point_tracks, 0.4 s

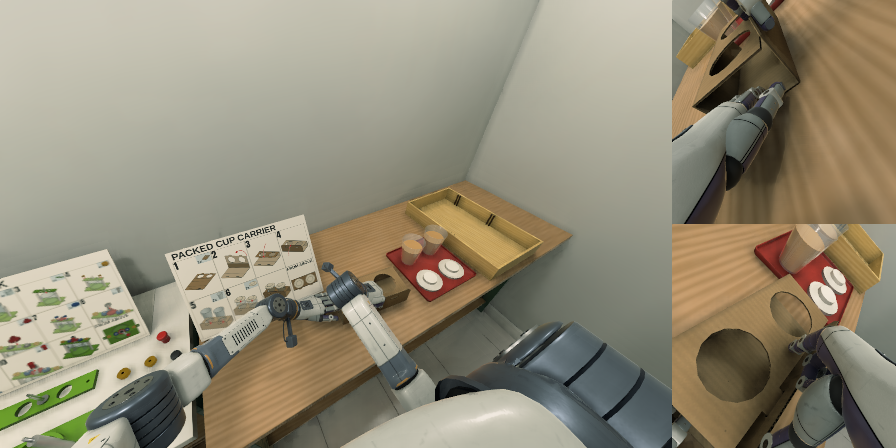R 93 263 731, -2 77 64, 79 -38 48, 73, tips 15 -11 122, 17 109 122, 6 44 74, -10 40 66, -21 39 59. L -62 344 790, 12 70 71, -88 40 -26, 31, tips 55 -104 75, 27 -143 97, 4 -156 99, -18 -145 97, -40 -123 85. Base. Camera 1605, 0 -76 -65
0: (367.5, 281.4, 0.654)
1: (352.7, 311.6, 0.709)
2: (373.5, 295.9, 0.753)
3: (0.015, -0.011, 0.122)
4: (0.017, 0.109, 0.122)
5: (0.006, 0.044, 0.074)
6: (-0.010, 0.040, 0.066)
7: (-0.021, 0.039, 0.059)
10: (310.9, 305.5, 0.705)
11: (310.8, 324.2, 0.783)
12: (323.8, 316.8, 0.796)
13: (0.055, -0.104, 0.075)
14: (0.027, -0.143, 0.097)
15: (0.004, -0.156, 0.099)
16: (-0.018, -0.145, 0.097)
17: (-0.040, -0.123, 0.085)
base: (0.000, 0.000, 0.000)

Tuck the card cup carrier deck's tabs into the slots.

0: (366.2, 281.1, 0.661)
1: (351.4, 309.8, 0.719)
2: (372.7, 297.1, 0.755)
3: (0.021, -0.008, 0.123)
4: (0.014, 0.109, 0.121)
7: (-0.021, 0.039, 0.060)
10: (311.9, 310.0, 0.723)
11: (309.6, 329.4, 0.795)
12: (318.8, 324.9, 0.807)
13: (0.056, -0.103, 0.075)
14: (0.028, -0.123, 0.114)
15: (0.006, -0.124, 0.124)
16: (-0.017, -0.137, 0.105)
17: (-0.040, -0.123, 0.086)
